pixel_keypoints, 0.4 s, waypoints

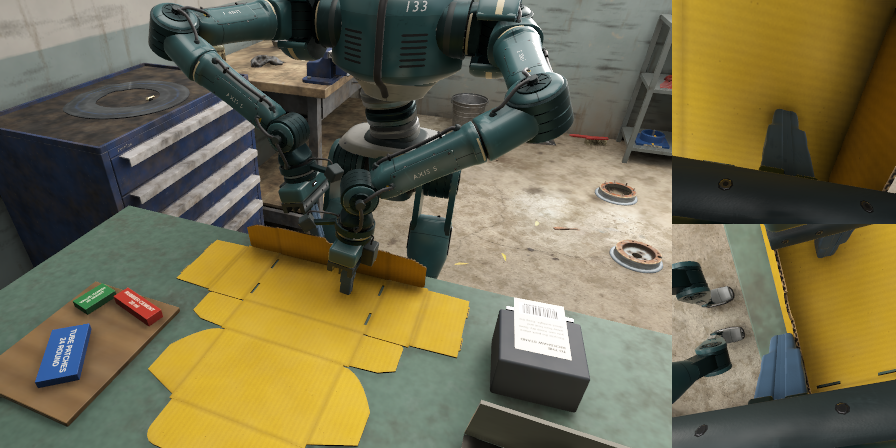R -38 18 921, 23 88 42, -39 47 -79, 0. L 20 118 874, -9 82 57, 38 -50 78, 0. Base. Camera 592, 0 -84 -55

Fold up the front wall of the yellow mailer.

R464418480480492502470511476 L517523507513590510509602505 B500500500
